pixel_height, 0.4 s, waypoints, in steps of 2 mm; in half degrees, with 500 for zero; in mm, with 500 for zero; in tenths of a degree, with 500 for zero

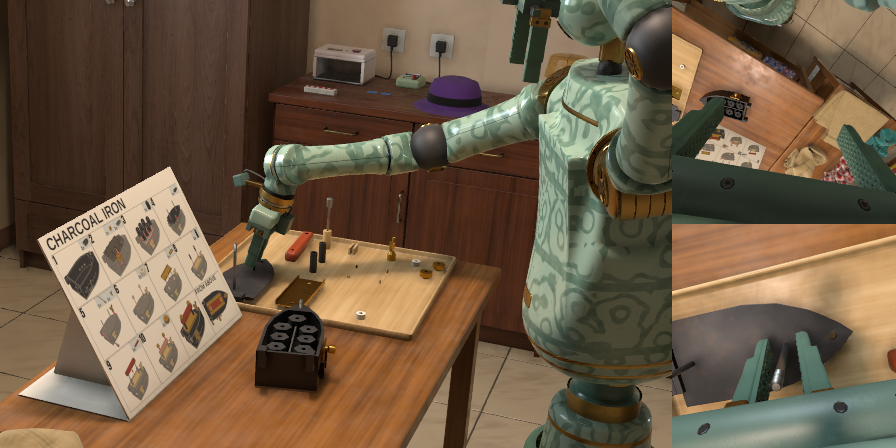R -112 810 2061, -28 96 8, 28 0 96, 24. L 270 283 1485, -5 100 1, 0 1 -100, 110. Base. Camera 1635, 2 33 94, 100 -6 0

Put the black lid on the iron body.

R253257412500501500476 L523063676 B500500500
